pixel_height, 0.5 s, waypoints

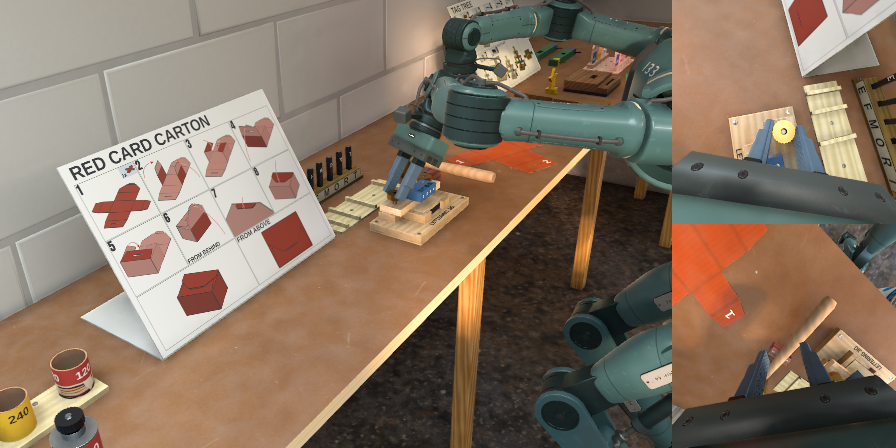R 240 498 1343, 0 100 0, 26 0 -97, 44. L 93 536 1148, -46 85 -27, -51 0 86, 29. Base. Camera 613, -2 47 88, 100 4 0

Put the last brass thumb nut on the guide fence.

R456132115500489500500 L395192072500500500496 B500500500
